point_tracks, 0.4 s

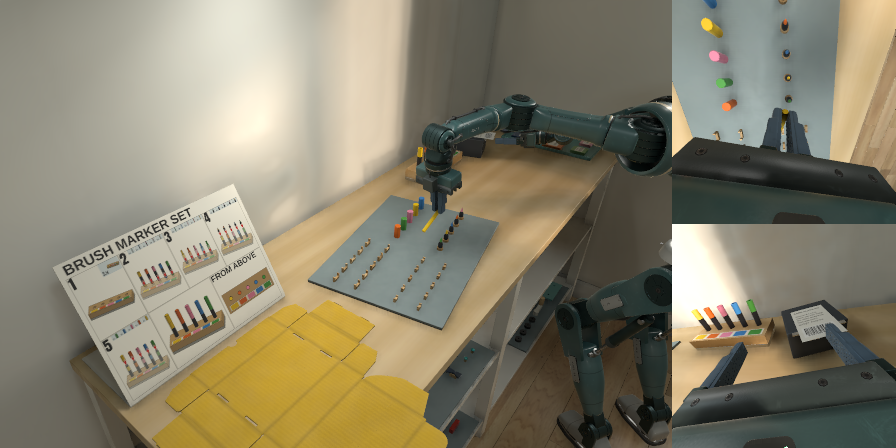R 616 -329 1822, -87 -8 48, 46 -47 75, 110. L 273 -44 1309, 14 78 61, 69 37 -62, 9. Base. Camera 795, 0 -85 -53
0: (535.9, 134.1, 1.764)
1: (497.6, 140.4, 1.773)
2: (504.8, 128.5, 1.871)
10: (437.3, 168.2, 1.236)
11: (442.1, 208.2, 1.300)
12: (433.3, 204.5, 1.318)
base: (0.000, 0.000, 0.000)

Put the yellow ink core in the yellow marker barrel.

0: (536.0, 134.1, 1.764)
1: (497.6, 140.4, 1.773)
2: (504.9, 128.5, 1.870)
10: (434.4, 154.9, 1.275)
11: (439.7, 188.3, 1.359)
12: (432.9, 186.5, 1.369)
